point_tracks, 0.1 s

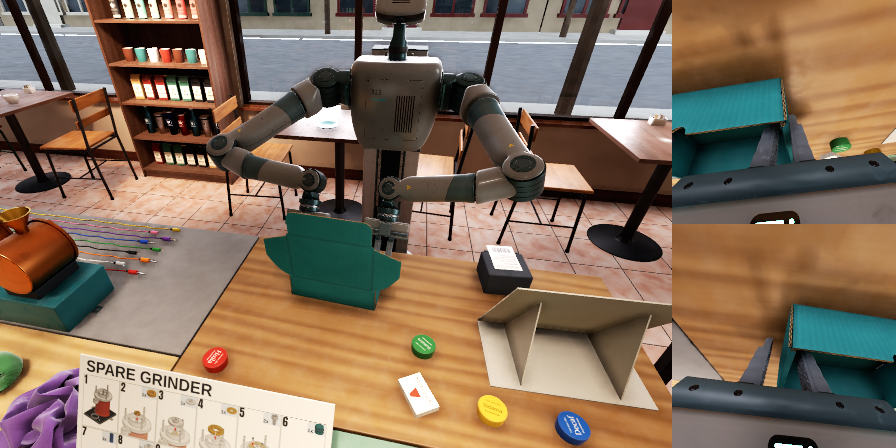R -105 124 1108, -13 99 4, 96 14 -23, 40. L 126 154 1050, -15 99 3, 96 15 -23, 18. Base. Camera 756, -1 -83 -56
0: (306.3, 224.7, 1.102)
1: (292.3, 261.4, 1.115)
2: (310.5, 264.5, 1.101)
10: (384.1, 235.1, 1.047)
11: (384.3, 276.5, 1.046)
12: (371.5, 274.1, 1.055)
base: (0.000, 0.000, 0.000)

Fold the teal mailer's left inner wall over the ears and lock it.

0: (303.3, 212.0, 1.056)
1: (290.4, 249.6, 1.082)
2: (309.0, 252.8, 1.068)
10: (384.2, 236.0, 1.047)
11: (383.1, 277.0, 1.048)
12: (373.4, 275.2, 1.055)
